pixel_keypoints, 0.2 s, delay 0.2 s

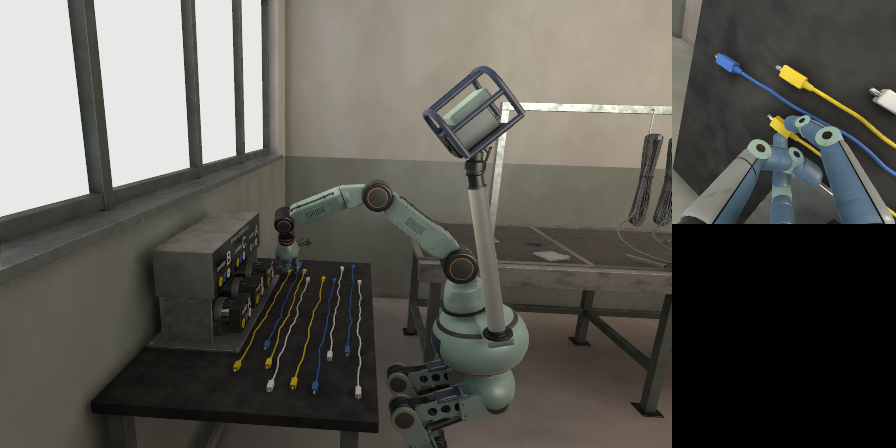R -187 184 1656, 0 79 61, -9 61 -79, 19, tips 0 29 103, 13 2 149, -11 1 148. Base. Camera 599, 3 -97 -24

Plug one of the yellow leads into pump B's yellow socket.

R450531499453562495452568502t500500500i482497492m518499492
